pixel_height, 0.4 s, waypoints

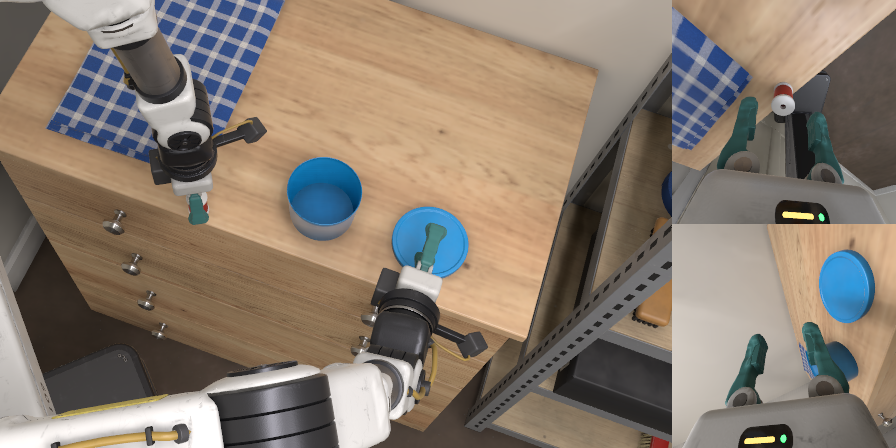R 179 957 387, 32 31 90, -10 95 -29, 40. L -111 1013 483, 0 100 0, 20 0 -98, 56. Camera 1078, 6 91 40, 100 -7 0

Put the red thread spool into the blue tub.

R428249120 L197200031500499500500
